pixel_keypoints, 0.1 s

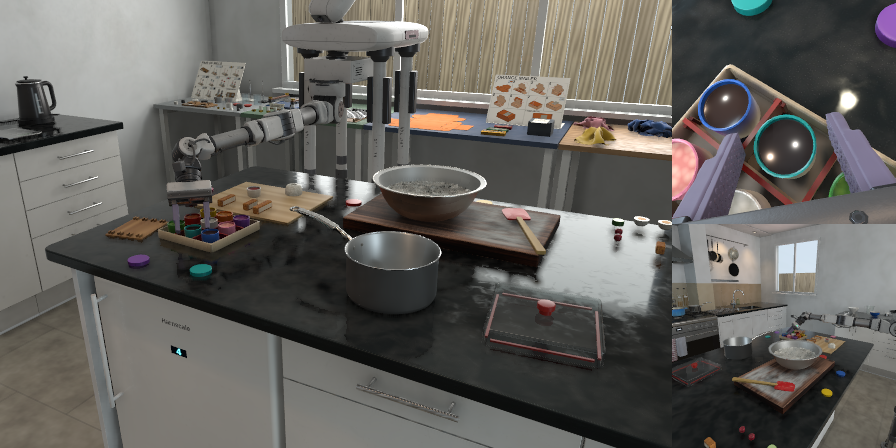R -366 7 1429, 17 91 -39, -97 9 -22, 62. Base. Camera 557, 0 -93 -36

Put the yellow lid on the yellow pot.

R353431496375490497339495495 B500500500
